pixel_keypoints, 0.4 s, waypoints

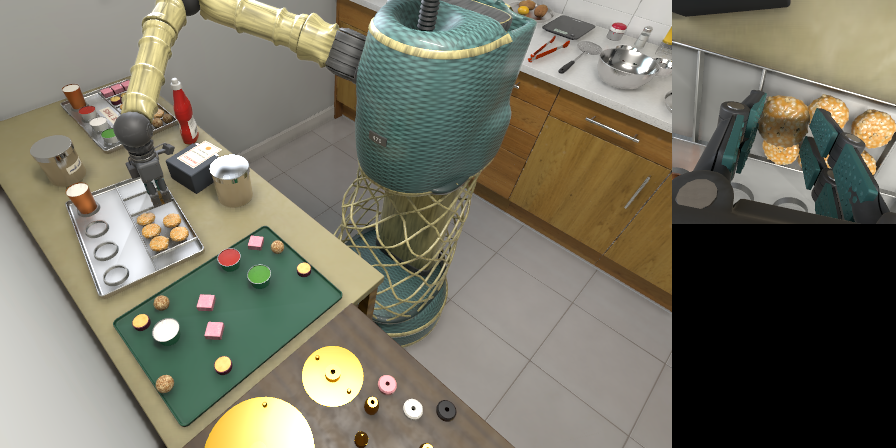R -518 -90 1206, -7 62 78, 54 68 -50, 45. Base. Camera 938, 2 -67 -74

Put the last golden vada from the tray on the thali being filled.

R314418523322452520329470524 B500500500
